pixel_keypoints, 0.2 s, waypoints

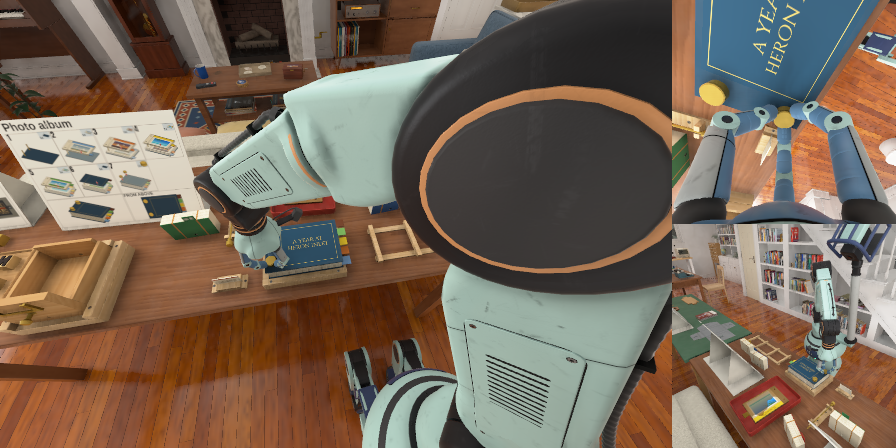R -157 85 552, 0 58 82, 5 82 -58, 19, tips 0 -17 146, 16 8 147, -15 9 147. Base. Head -10 55. Camera 1421, 0 -57 -82

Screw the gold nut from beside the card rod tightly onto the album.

R420510500437545491431557508t500511495i483492491m517490491 B500500500
